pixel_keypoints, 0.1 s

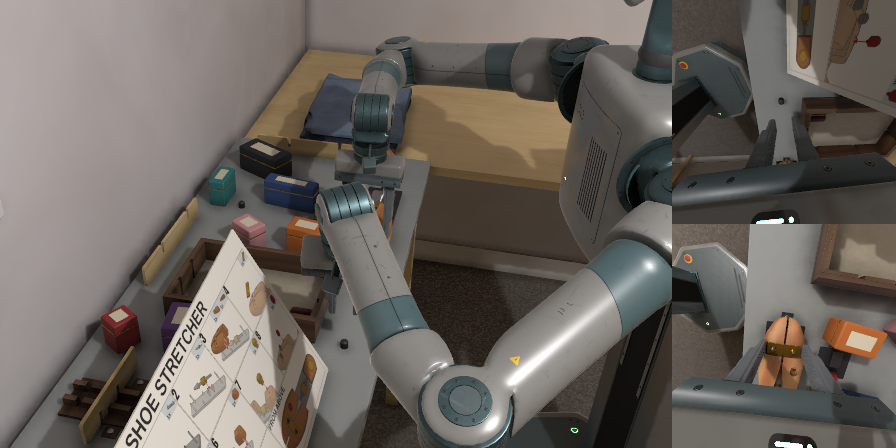R 62 10 1539, -2 83 56, -98 -14 17, 66. L 14 135 1264, 1 59 80, -100 -6 5, 29. Base. Camera 905, 2 -83 -55

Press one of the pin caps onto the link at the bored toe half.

R533421496551502496509494496 L508573508 B500500500
